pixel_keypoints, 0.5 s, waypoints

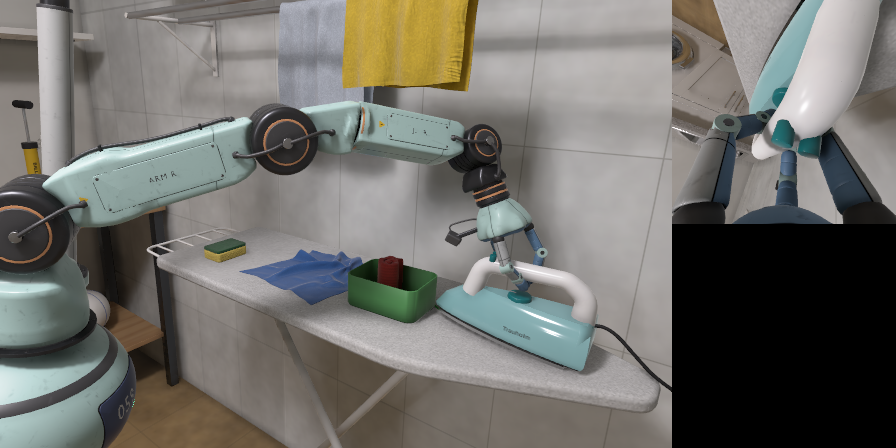R 334 101 838, 36 93 -4, 64 -22 74, 1, tips 0 -14 145, 0 -3 143, -1 9 140. Camera 1329, 1 -96 -29

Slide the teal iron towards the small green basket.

R661487499678592470694570526t500464501i538524501m461516505
